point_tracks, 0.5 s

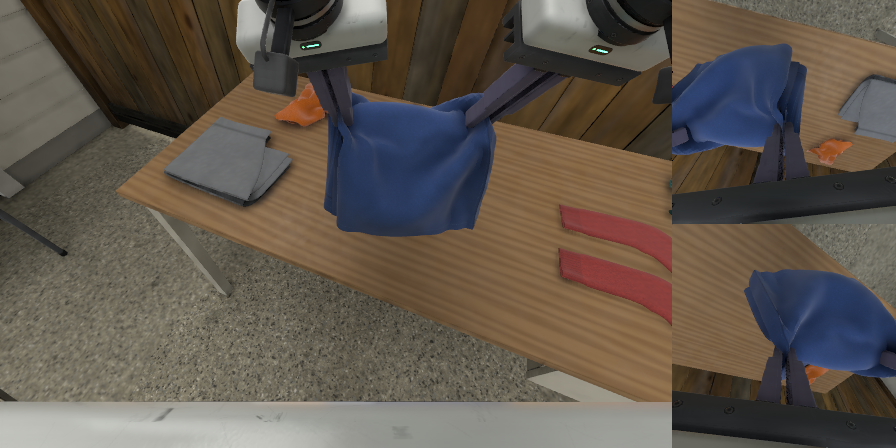R 197 -147 395, -18 16 97, -98 -10 -17, 7. L 9 -152 398, 20 17 96, -98 5 20, 4. Base. Head 0 55. Camera 1352, 0 -58 -82
0: (562.4, 51.4, 0.278)
1: (488.1, 117.4, 0.397)
2: (470.4, 114.2, 0.392)
10: (319.0, 47.6, 0.282)
11: (332.7, 114.3, 0.400)
12: (349.8, 112.2, 0.396)
base: (0.000, 0.000, 0.000)
head: (0.001, 0.952)

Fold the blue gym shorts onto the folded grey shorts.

0: (561.9, 50.0, 0.277)
1: (486.7, 116.4, 0.395)
2: (470.6, 113.5, 0.391)
10: (316.9, 47.3, 0.280)
11: (331.9, 114.1, 0.398)
12: (347.7, 112.1, 0.394)
base: (0.000, 0.000, 0.160)
